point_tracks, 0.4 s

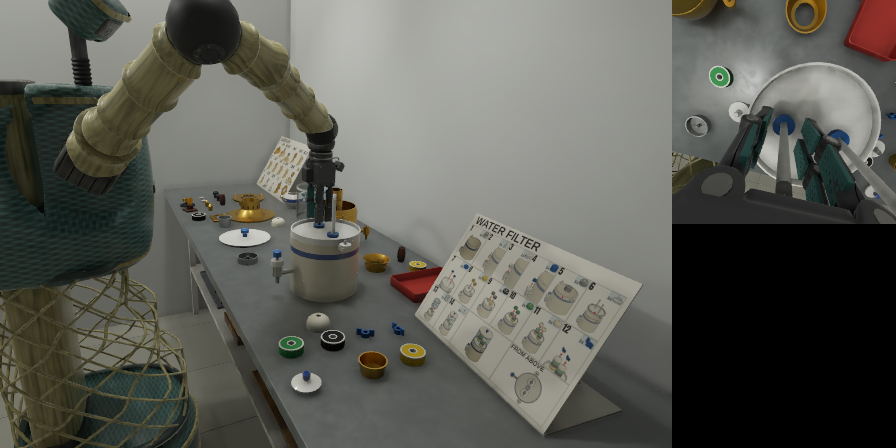R -46 -30 1217, -3 95 31, 47 29 -83, 40. Base. Camera 557, 4 -95 -31
0: (319.5, 169.6, 1.180)
1: (313.9, 209.3, 1.242)
2: (323.3, 215.1, 1.192)
base: (0.000, 0.000, 0.000)

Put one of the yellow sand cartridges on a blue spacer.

0: (320.6, 137.3, 1.154)
1: (314.8, 179.5, 1.216)
2: (324.5, 184.1, 1.166)
